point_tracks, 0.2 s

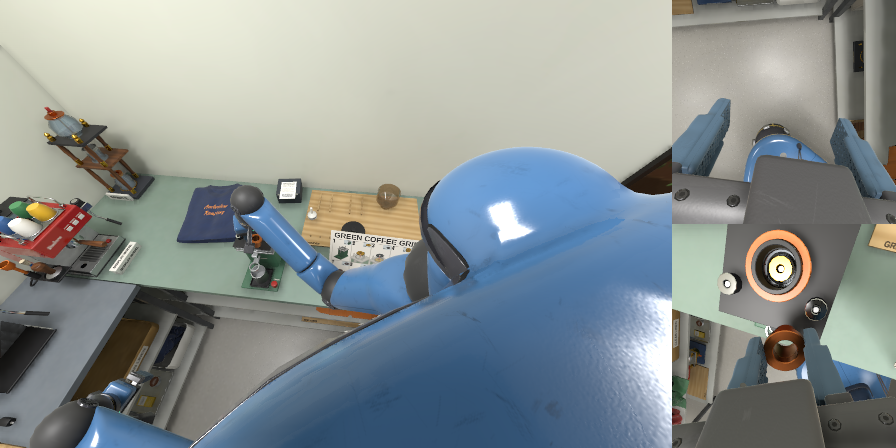R -263 41 731, -23 43 87, 93 -16 32, 36. L -517 438 559, -32 44 84, 37 -76 54, 94. Base. Head -38 55. Camera 1702, 0 -57 -82
0: (250.9, 219.1, 0.627)
1: (245.5, 237.0, 0.722)
2: (263.5, 234.0, 0.740)
10: (100.9, 411.1, 0.458)
11: (146.6, 372.8, 0.590)
12: (106.7, 426.7, 0.528)
base: (0.000, 0.000, 0.000)
head: (-0.663, 0.960)

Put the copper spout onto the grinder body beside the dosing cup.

0: (239.3, 233.1, 0.637)
1: (240.6, 248.4, 0.739)
2: (255.2, 246.9, 0.748)
10: (101.0, 411.0, 0.458)
11: (146.7, 372.7, 0.590)
12: (106.8, 426.6, 0.529)
